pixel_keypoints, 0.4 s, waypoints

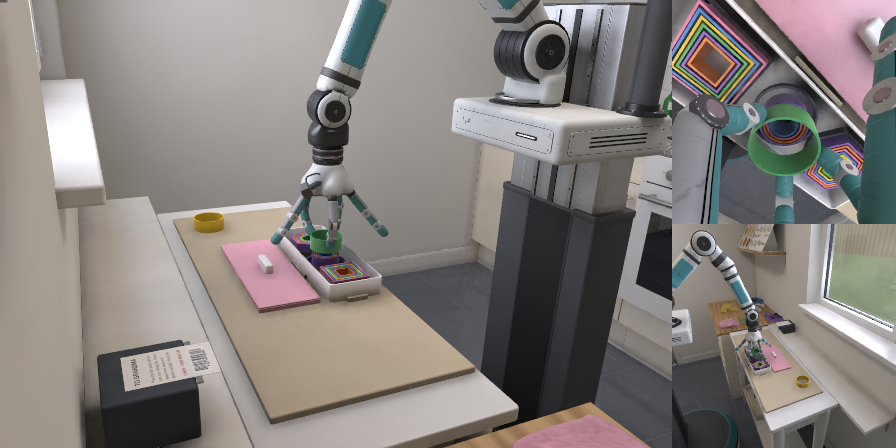R -20 21 1157, -2 94 34, -23 -33 91, 61, tips 0 -38 147, 107 -34 135, 23 31 147, -22 31 147, -109 -35 133. Base. Camera 496, 2 -94 -34

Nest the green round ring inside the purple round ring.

R490439503493533509485516497t500503499i503499497m499498499r502497499l499500499 B500500500
